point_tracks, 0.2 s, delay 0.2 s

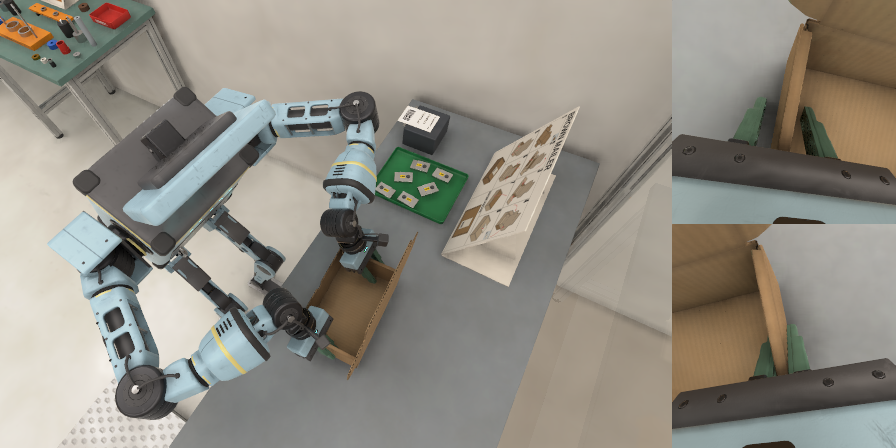R -11 313 1000, 50 63 59, -47 77 -42, 9. L 108 129 1106, 48 63 61, -48 77 -42, 42. Base. Camera 1864, -7 -51 -86
0: (303.9, 326.8, 0.929)
1: (333.5, 344.8, 1.006)
2: (327.8, 355.6, 0.994)
10: (354.9, 244.0, 1.033)
11: (369.8, 279.9, 1.093)
12: (379.8, 261.1, 1.119)
base: (0.000, 0.000, 0.000)

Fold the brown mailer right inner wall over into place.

0: (305.3, 328.7, 0.945)
1: (333.7, 347.3, 1.021)
2: (328.4, 357.2, 1.009)
10: (355.1, 245.7, 1.041)
11: (370.3, 281.2, 1.101)
12: (380.3, 262.4, 1.126)
